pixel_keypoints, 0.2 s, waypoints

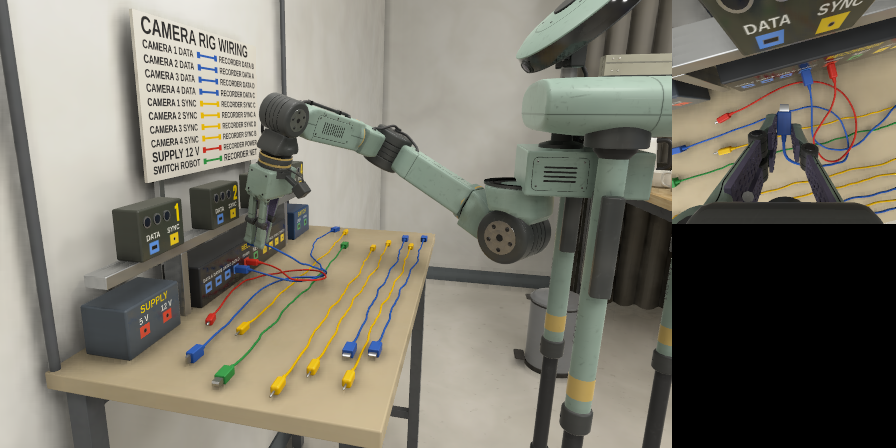R -152 23 953, -24 90 37, 51 -21 84, 17. Base. Camera 381, 0 -97 -23

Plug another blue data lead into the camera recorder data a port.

R427455493412541496418537483 B500500500
